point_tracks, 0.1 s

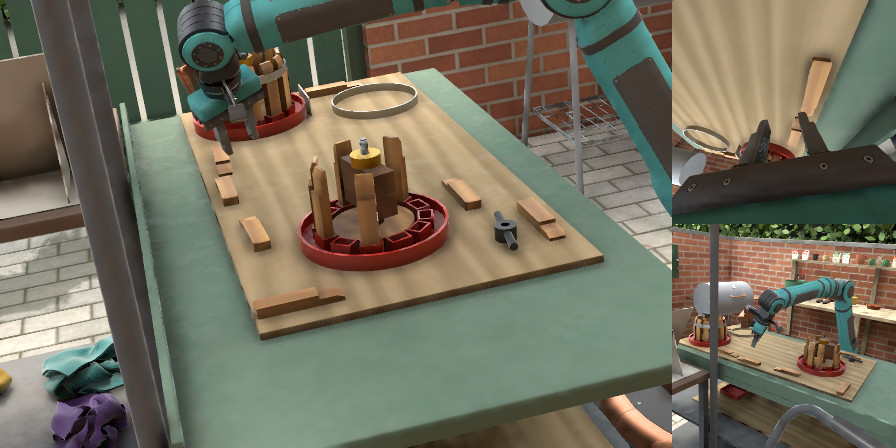R -160 -141 1797, 15 63 76, -81 52 -27, 40. Base. Camera 711, -12 -90 -42
0: (221.5, 85.4, 1.705)
1: (253.3, 129.1, 1.805)
2: (223.4, 147.2, 1.788)
base: (0.000, 0.000, 0.000)

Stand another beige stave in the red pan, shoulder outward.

0: (215.4, 91.5, 1.771)
1: (240.2, 127.5, 1.880)
2: (207.0, 137.8, 1.871)
